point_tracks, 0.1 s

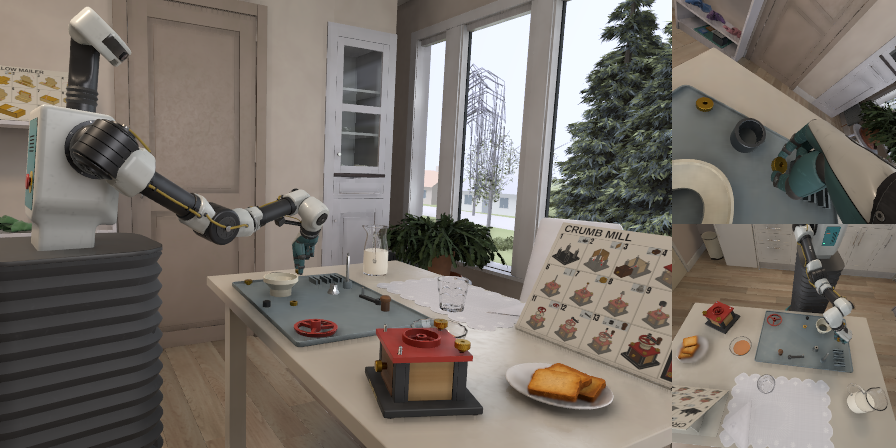R -119 146 1518, -3 99 13, -32 -13 94, 9, tips 15 29 124, 17 61 126, 6 44 66, -10 40 58, -21 40 53. Base. Camera 1143, 3 -99 -12
0: (299.2, 231.4, 1.503)
1: (299.4, 269.1, 1.505)
2: (297.2, 267.1, 1.532)
3: (0.015, 0.029, 0.124)
4: (0.017, 0.061, 0.126)
5: (0.006, 0.044, 0.066)
6: (-0.010, 0.040, 0.058)
7: (-0.021, 0.040, 0.053)
base: (0.000, 0.000, 0.000)

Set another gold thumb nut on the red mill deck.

0: (299.2, 230.4, 1.503)
1: (299.1, 267.8, 1.509)
2: (297.6, 266.5, 1.528)
3: (0.017, 0.044, 0.120)
4: (0.018, 0.046, 0.121)
5: (0.006, 0.044, 0.063)
6: (-0.010, 0.041, 0.058)
7: (-0.021, 0.040, 0.052)
